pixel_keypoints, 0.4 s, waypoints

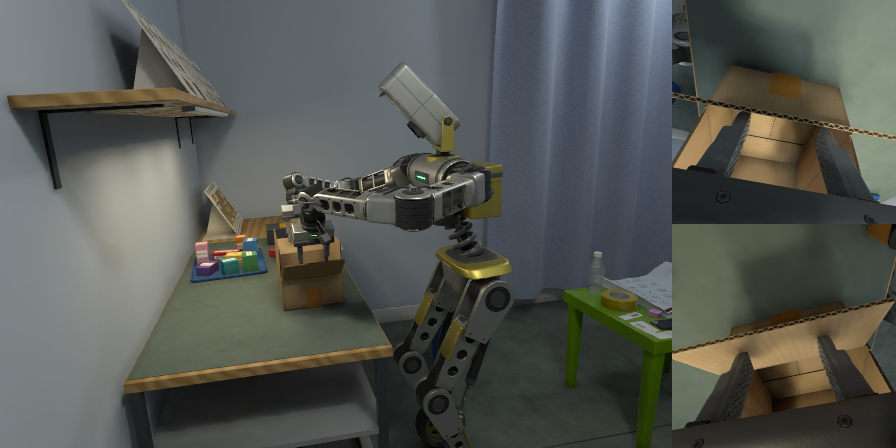R -132 49 1616, 12 99 -11, 98 -10 18, 60. L -65 106 1271, -1 83 55, -98 10 -18, 60. Base. Camera 556, -6 -97 -23

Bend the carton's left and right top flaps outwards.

R459483509454532510473530509 L478534496465587496492581496 B500500500
